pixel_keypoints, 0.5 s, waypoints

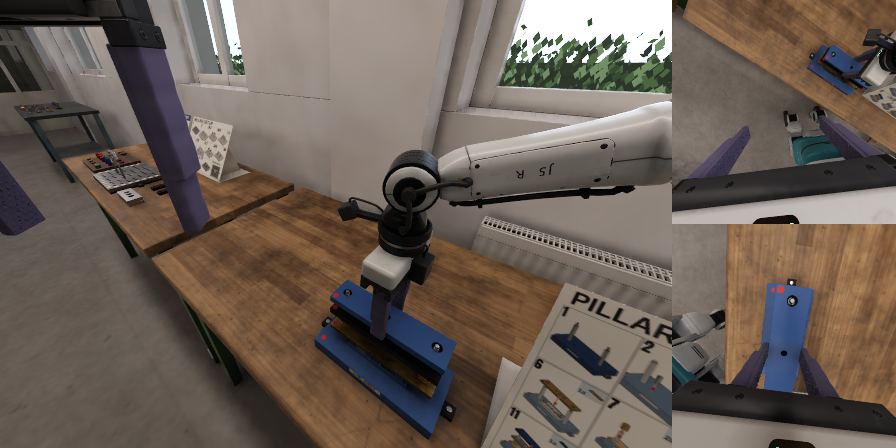R 92 165 430, 0 83 55, 63 -43 65, 56. L -183 -8 193, 0 84 55, 100 -1 2, 128. Base. Camera 528, 0 -83 -55

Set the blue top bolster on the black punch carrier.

R558570512540662519558624503 L150189492 B500500500
